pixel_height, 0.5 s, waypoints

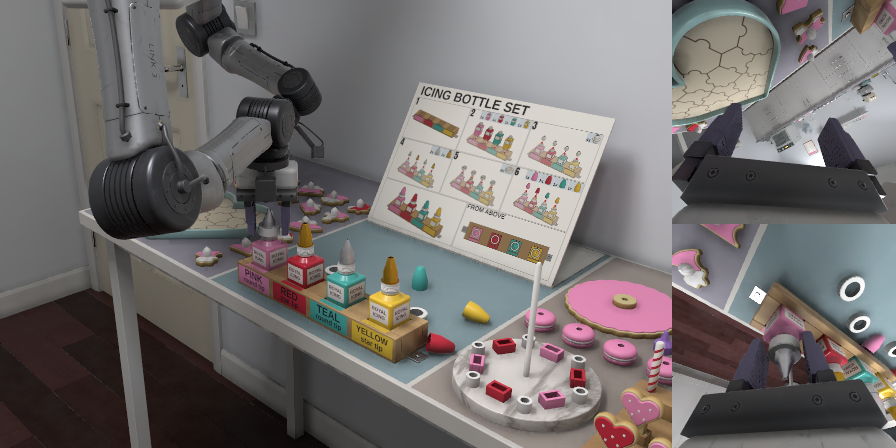R -108 462 1126, 0 100 0, 100 0 2, 43. L -164 430 1389, -53 64 -56, 14 -59 -80, 94. Base. Camera 570, 0 38 93, 100 0 0

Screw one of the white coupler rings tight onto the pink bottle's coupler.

R269224108501391500500 L250158140 B500500500
